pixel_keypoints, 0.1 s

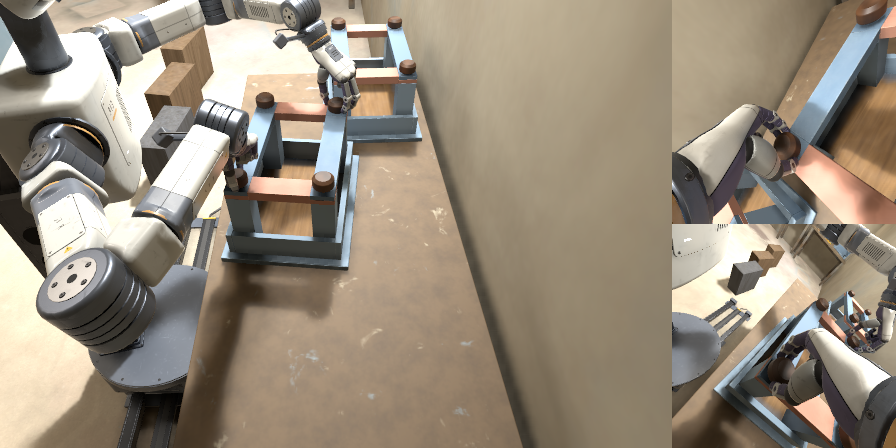R -207 -96 923, 1 68 73, -12 -73 68, 37, tips 16 21 124, 24 72 125, 6 74 125, -10 43 56, -22 42 51. L 1 -297 1107, 1 69 73, -83 -40 39, 38, tips 16 -22 124, 23 -74 125, 6 -75 125, -10 -40 64, -21 -39 57. Camera 821, -1 -68 -73

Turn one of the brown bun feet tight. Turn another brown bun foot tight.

R389356500400438505401418494t509532489i497485496m499483494r500499501l501499501 L499250500494314499506324501t502469490i499517496m500517494r500500497l501499498
